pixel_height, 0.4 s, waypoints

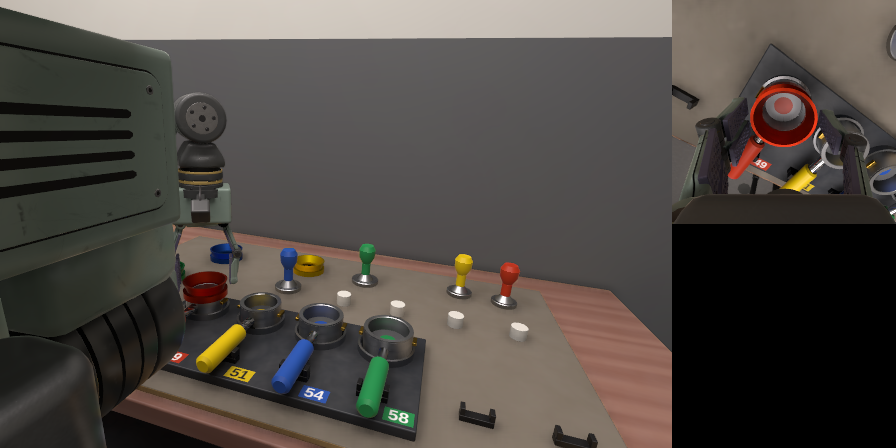R -198 251 541, 0 100 0, 95 0 31, 74. Base. Camera 336, 2 27 96, 100 -6 0

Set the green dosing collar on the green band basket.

R192254105500509500514 B500500500
